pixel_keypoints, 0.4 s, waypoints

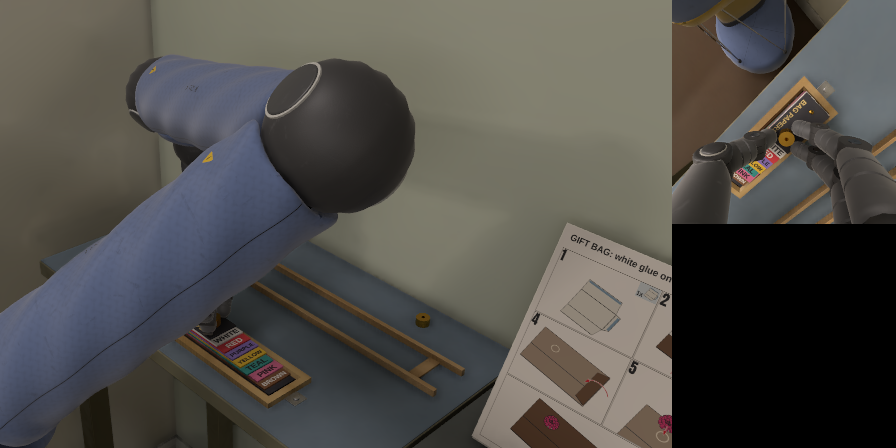R -178 124 1248, -3 88 48, 5 -48 88, 18, tips 0 -21 177, 15 19 178, -15 20 178. Base. Camera 775, 4 -87 -48

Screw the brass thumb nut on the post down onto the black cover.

R373519499383635504370620495t500500500i500500500 B500500500
